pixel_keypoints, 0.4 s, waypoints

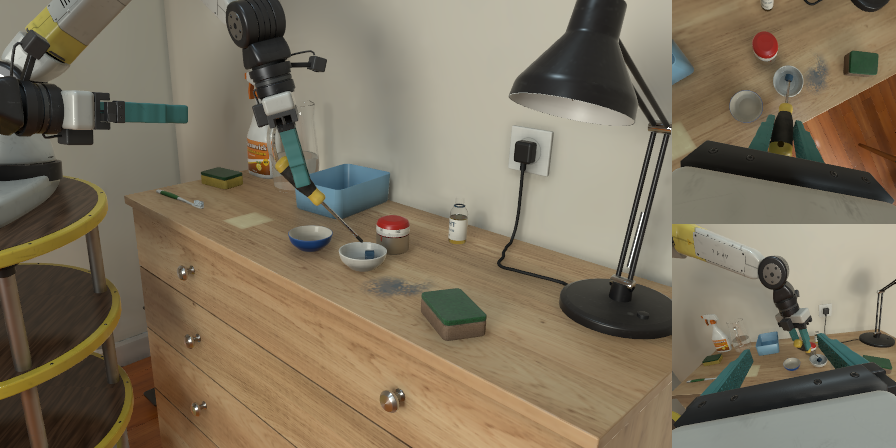R -260 -160 893, 70 -9 71, 72 15 -68, 110. L -58 -79 1047, 27 93 25, 5 24 -97, 33. Camera 445, 0 -94 -34

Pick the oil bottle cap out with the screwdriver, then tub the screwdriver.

R238329500298332500345335500 L387390523428478527432467516
